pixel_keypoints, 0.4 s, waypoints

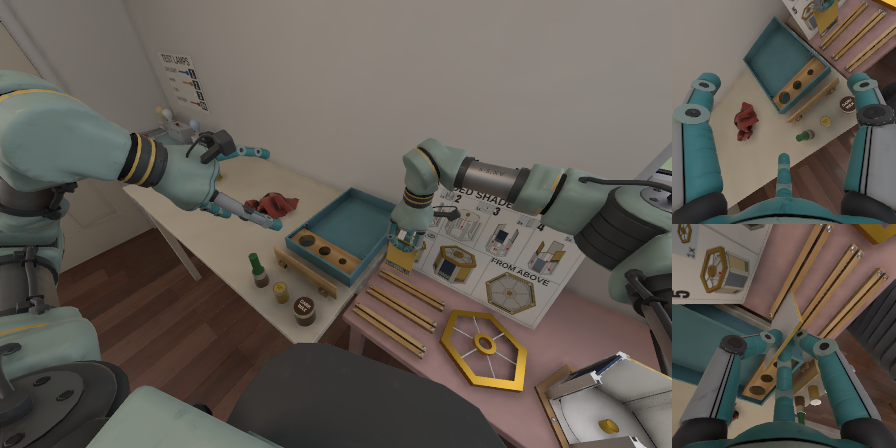R 179 57 591, 2 73 69, -61 55 -57, 0, tips 0 -10 145, 4 3 145, -5 3 144. L -153 -50 410, 50 16 85, 62 62 -48, 142, tips 0 82 147, 71 -41 147, -71 -41 147. Base. Camera 608, 0 -75 -66

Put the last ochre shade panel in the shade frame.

R616431281603493332590513285t500529478i466480463m534480465 L345424501 B500500500
